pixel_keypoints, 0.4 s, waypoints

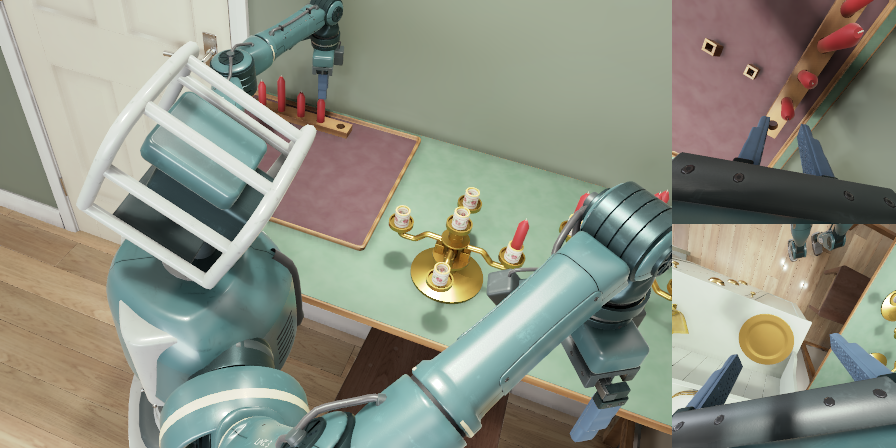R 222 151 661, -4 70 71, -20 -70 68, 110. L -31 -330 1610, -4 70 71, 7 -71 70, 36. Base. Camera 1040, 4 -70 -71

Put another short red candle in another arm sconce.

R757613500 L486265531485317529483337530 B500500500
